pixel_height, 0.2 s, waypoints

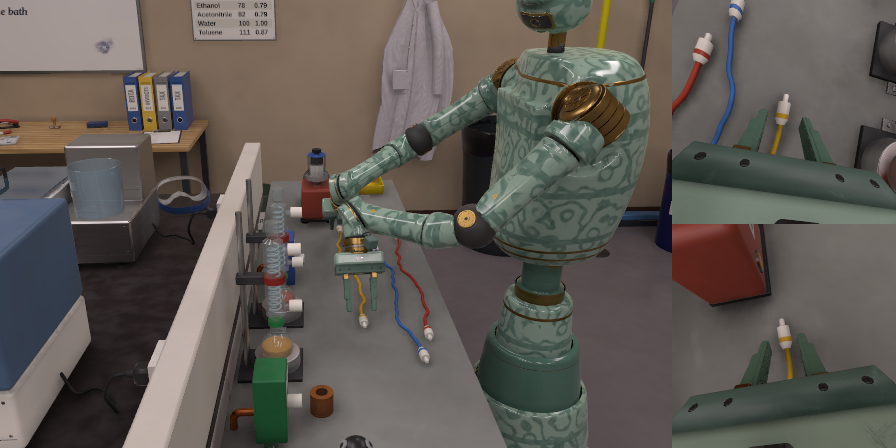R 11 677 1737, -5 78 62, 100 -1 9, 37. L 57 675 1227, 5 85 -52, -100 1 -9, 45. Base. Camera 711, 0 36 93, 100 0 0

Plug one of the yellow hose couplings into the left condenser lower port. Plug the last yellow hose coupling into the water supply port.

R339227020500500500500 L362313021500500500492 B500500500
